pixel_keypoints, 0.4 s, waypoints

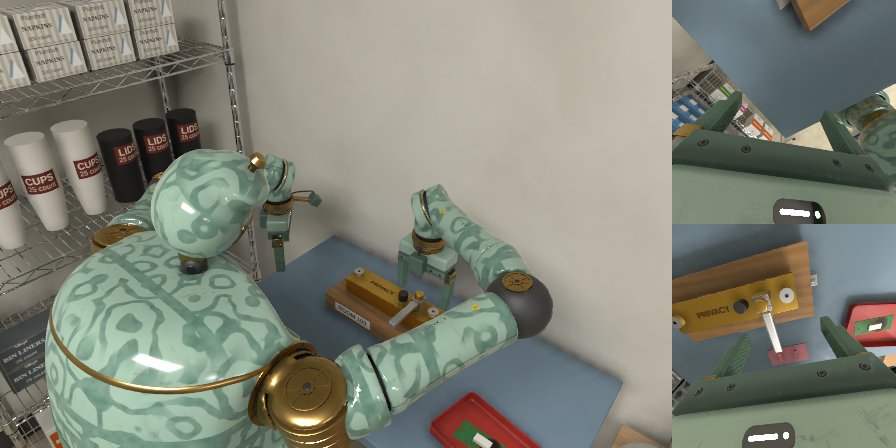R 186 144 1046, 1 84 54, 74 36 -57, 96. L -129 66 1193, 1 83 55, 0 55 -83, 110. Base. Camera 1714, -1 -84 -55

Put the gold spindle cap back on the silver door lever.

R598547405565599418621643404 L443476500444564500449516500 B500500500
